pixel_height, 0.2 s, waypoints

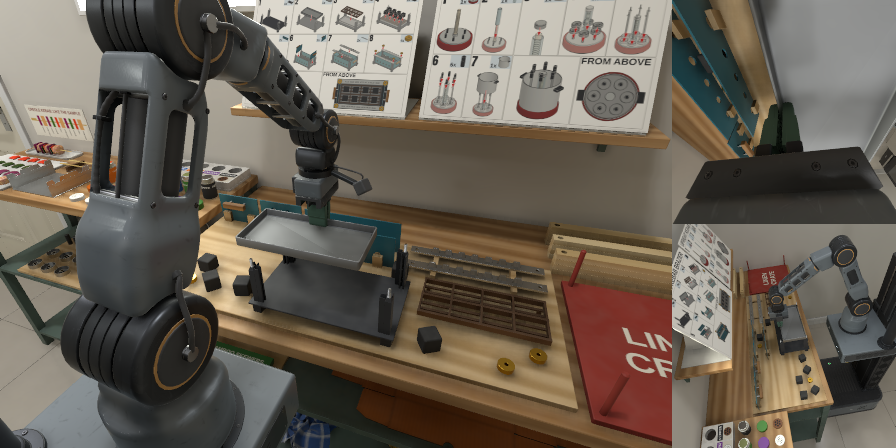R -44 382 654, 0 100 0, -35 0 -94, 3. Base. Camera 560, -1 52 85, 100 3 0

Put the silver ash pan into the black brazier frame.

R331220176499500500497 B500500500
